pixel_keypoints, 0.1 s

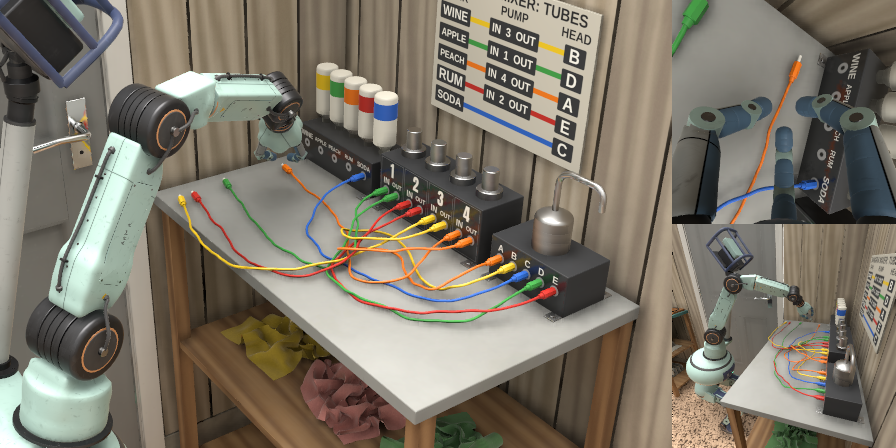R -116 -156 2114, -2 34 94, 87 -46 18, 26, tips 0 -21 147, 18 10 147, -18 11 146. Base. Camera 975, 1 -88 -48

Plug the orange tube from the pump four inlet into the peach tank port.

R450356512439396511454382512t500500500i500500500m500500500 B500500500
